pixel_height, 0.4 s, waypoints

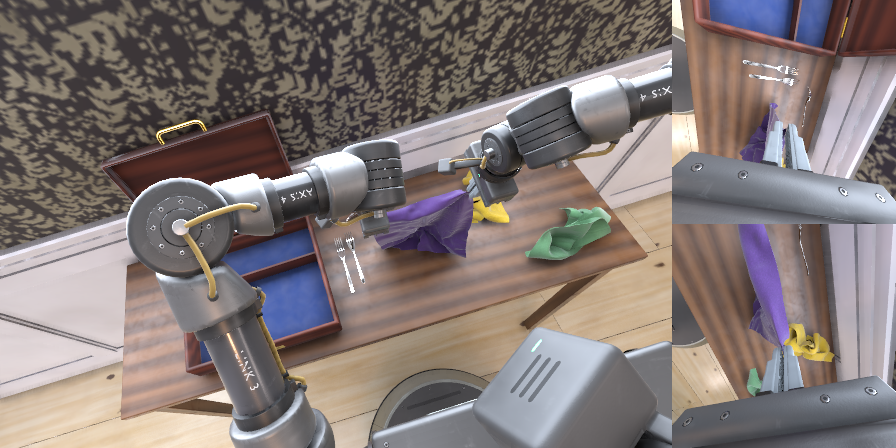R 190 648 426, -7 96 26, -23 -26 94, 3. L -29 649 380, -7 96 26, -18 -27 94, 7. Base. Camera 883, -13 86 49, 99 15 0

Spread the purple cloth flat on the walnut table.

R470163285511498503503 L360196285510495501499 B500500500
